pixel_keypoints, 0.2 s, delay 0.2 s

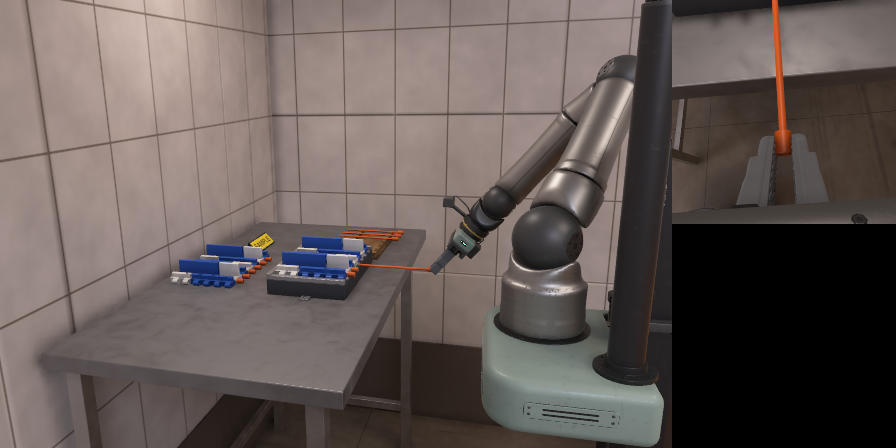R 248 108 1412, -60 71 36, 28 -24 93, 11. Base. Camera 507, -2 -97 -24

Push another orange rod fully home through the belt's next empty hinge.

R627511504595564507595560500 B500500500
